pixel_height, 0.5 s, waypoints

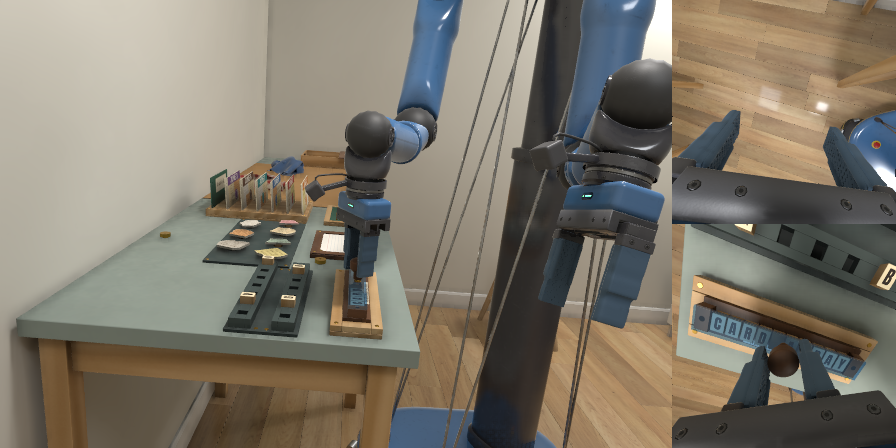R 58 276 798, 0 100 0, -48 0 88, 34. L 267 188 473, -23 95 -23, -5 23 97, 94. Base. Camera 348, 2 25 97, 100 -7 0

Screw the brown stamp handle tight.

R358265072500534500488 L578301161 B500500500
